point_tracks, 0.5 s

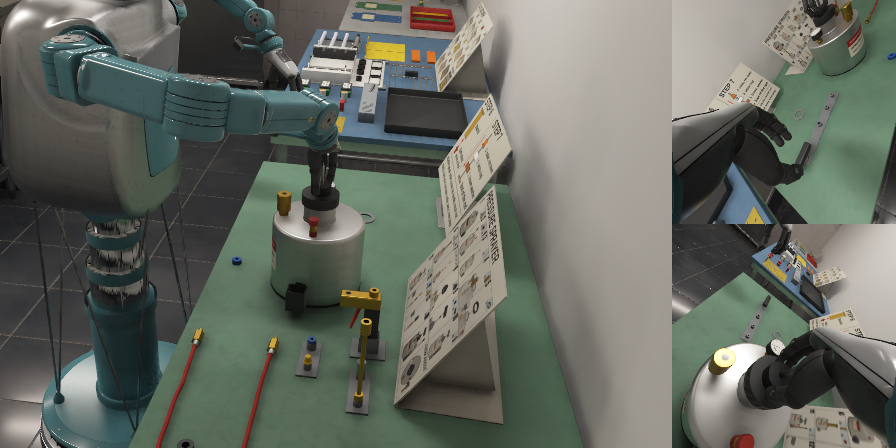R -31 -82 1450, -7 88 47, 33 -43 84, 34, tips 16 21 124, 24 70 125, 7 71 125. L -140 -332 1884, -6 88 48, -81 -32 49, 40, tips 15 -19 124, 24 -74 125, 7 -75 125. Base. Camera 868, 6 -88 -48
0: (323.6, 129.7, 1.393)
1: (315.6, 188.8, 1.427)
2: (324.7, 179.0, 1.473)
3: (0.016, 0.021, 0.124)
4: (0.024, 0.070, 0.125)
5: (0.007, 0.071, 0.125)
10: (284.6, 56.9, 1.827)
11: (275.0, 98.1, 1.898)
12: (292.1, 103.3, 1.869)
13: (0.015, -0.019, 0.124)
14: (0.024, -0.074, 0.125)
15: (0.007, -0.075, 0.125)
base: (0.000, 0.000, 0.000)

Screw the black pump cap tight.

0: (324.3, 132.2, 1.395)
1: (313.0, 187.7, 1.443)
2: (329.0, 184.3, 1.462)
3: (0.018, 0.052, 0.115)
4: (0.022, 0.056, 0.121)
5: (0.006, 0.055, 0.120)
10: (284.8, 56.8, 1.826)
11: (275.1, 98.0, 1.898)
12: (292.3, 103.2, 1.869)
14: (0.024, -0.075, 0.125)
